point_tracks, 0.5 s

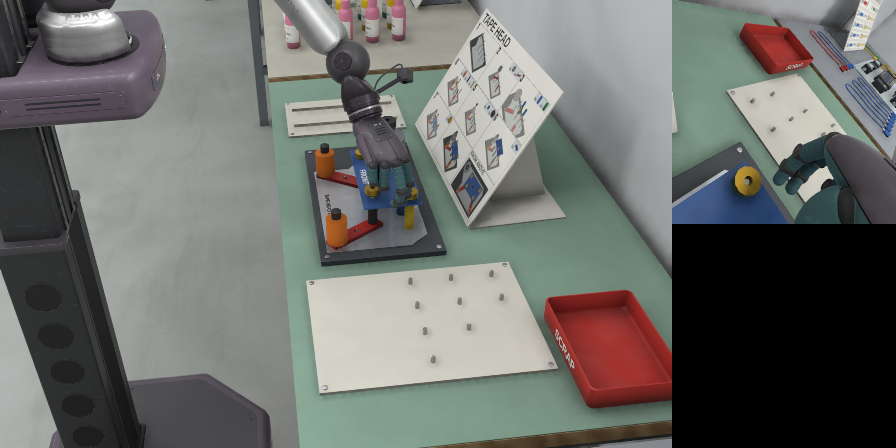R 97 -57 1381, 3 82 57, 50 48 -72, 42, tips 18 16 125, 23 74 126, 6 74 126, -10 40 66, -21 39 59. Base. Camera 845, -3 -82 -57
0: (390.1, 130.5, 1.312)
1: (380.3, 182.9, 1.403)
2: (399.4, 198.7, 1.358)
3: (0.018, 0.016, 0.125)
4: (0.023, 0.074, 0.126)
5: (0.006, 0.074, 0.126)
6: (-0.010, 0.040, 0.066)
7: (-0.021, 0.039, 0.059)
base: (0.000, 0.000, 0.000)

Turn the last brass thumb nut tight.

0: (369.4, 132.3, 1.310)
1: (361.8, 185.5, 1.398)
2: (378.6, 199.9, 1.358)
3: (0.011, 0.022, 0.124)
5: (0.006, 0.073, 0.126)
7: (-0.021, 0.039, 0.060)
